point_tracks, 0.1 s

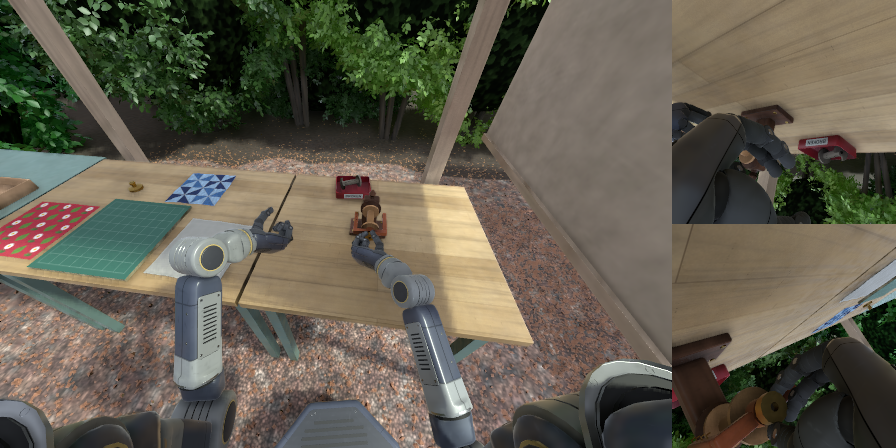R 99 35 675, 13 -71 69, -85 29 45, 10, tips 12 34 123, 24 66 126, 5 52 120, -10 43 56, -22 42 51. L -156 -13 594, 13 -70 70, -54 -64 -55, 40, tips 15 -19 125, 23 -74 126, 6 -74 125, -10 -40 66, -21 -39 59. Base. Camera 637, 0 -70 -71
0: (366.6, 268.7, 0.592)
1: (372.5, 233.3, 0.668)
2: (363.3, 235.9, 0.681)
3: (0.012, 0.034, 0.123)
4: (0.024, 0.066, 0.126)
5: (0.005, 0.052, 0.120)
6: (-0.010, 0.043, 0.056)
7: (-0.022, 0.042, 0.051)
10: (259.6, 254.3, 0.511)
11: (268.4, 210.4, 0.578)
12: (283.8, 225.2, 0.611)
13: (0.015, -0.019, 0.125)
14: (0.023, -0.074, 0.126)
15: (0.006, -0.074, 0.125)
16: (-0.010, -0.040, 0.066)
17: (-0.021, -0.039, 0.059)
base: (0.000, 0.000, 0.000)

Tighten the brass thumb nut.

0: (367.2, 270.3, 0.595)
1: (373.6, 235.0, 0.671)
2: (363.4, 238.0, 0.687)
3: (0.011, 0.031, 0.123)
4: (0.023, 0.067, 0.125)
5: (0.005, 0.057, 0.121)
6: (-0.010, 0.042, 0.056)
10: (259.8, 254.1, 0.511)
11: (268.5, 210.2, 0.578)
12: (284.0, 225.1, 0.611)
14: (0.023, -0.073, 0.126)
15: (0.006, -0.075, 0.125)
17: (-0.022, -0.039, 0.059)
